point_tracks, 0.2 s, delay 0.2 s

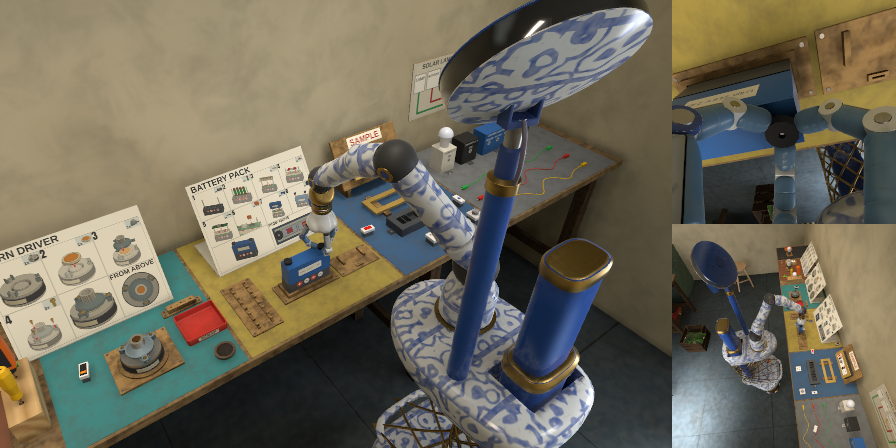R -42 75 1550, -1 79 62, 99 11 -12, 21, tips 0 -20 132, 15 9 132, -15 10 132. Base. Camera 1138, 0 -78 -62
0: (320.8, 216.5, 1.476)
1: (314.4, 247.0, 1.552)
2: (327.6, 248.6, 1.547)
3: (0.000, -0.020, 0.132)
4: (0.015, 0.009, 0.132)
5: (-0.015, 0.010, 0.132)
base: (0.000, 0.000, 0.000)

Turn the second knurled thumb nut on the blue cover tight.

0: (320.6, 216.9, 1.476)
1: (314.1, 250.7, 1.541)
2: (327.7, 245.6, 1.560)
3: (0.000, -0.024, 0.132)
4: (0.018, 0.011, 0.132)
5: (-0.017, 0.011, 0.132)
